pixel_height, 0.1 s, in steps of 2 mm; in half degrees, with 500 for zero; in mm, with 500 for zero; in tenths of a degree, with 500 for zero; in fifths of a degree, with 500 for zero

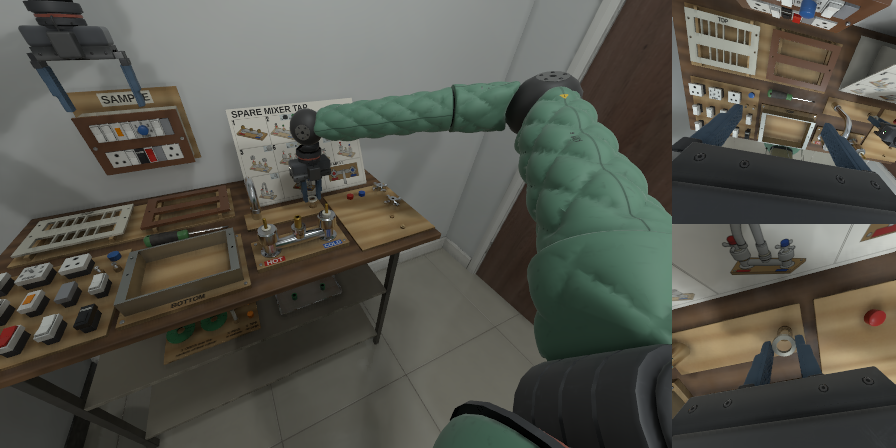R -73 405 645, 0 100 1, 92 -1 40, 31. L -470 118 544, 0 100 0, 92 0 39, 110. Base. Head -23 38. Camera 1294, 0 62 78, 100 0 0

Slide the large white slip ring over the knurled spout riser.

R308192461500500500496 L104101588500500500500 B500500500
